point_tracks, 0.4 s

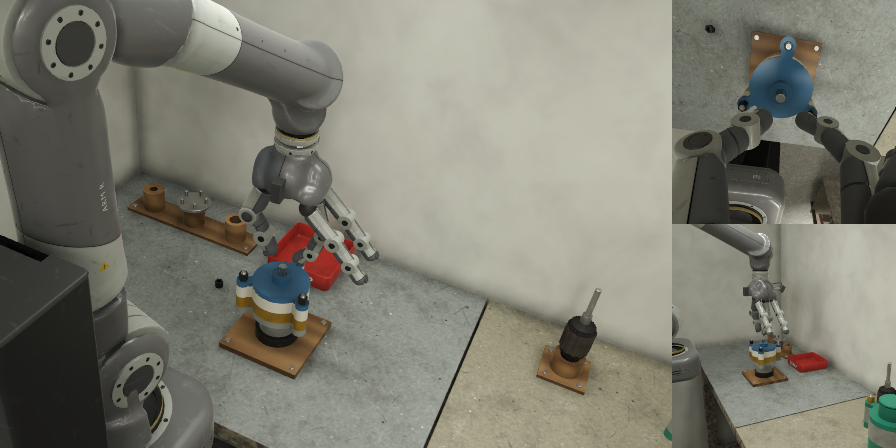R -76 36 1063, -12 81 58, 94 27 -19, 24, tips 0 -24 175, 30 125 157, 0 23 178, -30 125 157. Camera 853, 11 -81 -58
0: (291.1, 179.8, 0.994)
1: (271.1, 242.7, 1.068)
2: (298.1, 250.9, 1.059)
3: (0.000, -0.024, 0.175)
4: (0.030, 0.125, 0.157)
5: (0.000, 0.023, 0.178)
6: (-0.030, 0.125, 0.157)

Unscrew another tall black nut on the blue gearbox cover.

0: (306.8, 192.2, 0.975)
1: (293.8, 250.8, 1.060)
2: (304.6, 269.0, 1.028)
3: (0.000, -0.025, 0.175)
4: (0.030, 0.126, 0.156)
5: (0.000, 0.024, 0.178)
